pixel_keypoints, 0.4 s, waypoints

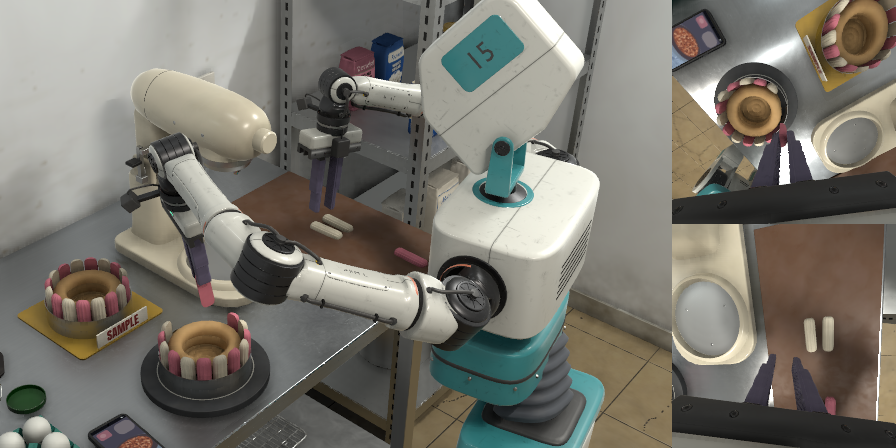R -29 -42 2099, -12 89 43, 79 -18 59, 28. L -236 87 1762, 9 76 65, -47 -54 70, 12. Camera 1204, 3 -84 -54

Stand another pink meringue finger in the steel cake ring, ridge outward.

R490403528482482533495468534 L337489501337570493347580497
